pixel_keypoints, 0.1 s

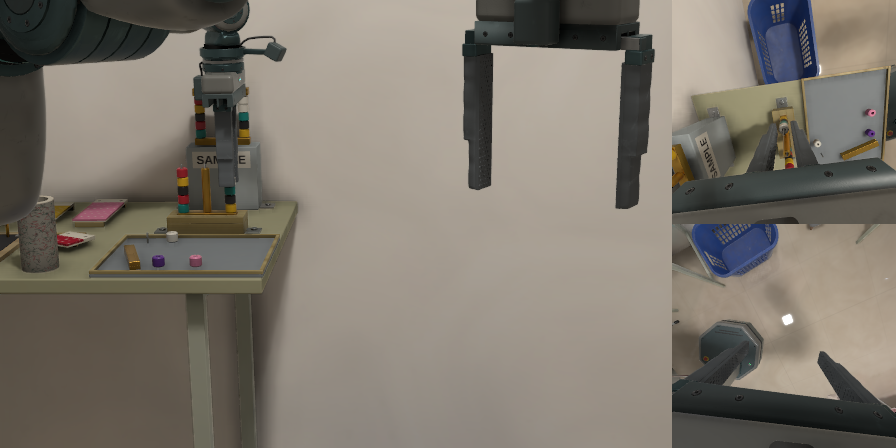R 186 -35 968, 2 97 24, 80 13 -59, 128. L -168 -74 1753, 2 97 24, -7 24 -97, 25. Camera 1244, -2 -97 -25

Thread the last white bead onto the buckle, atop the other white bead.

R716229500 L399308498
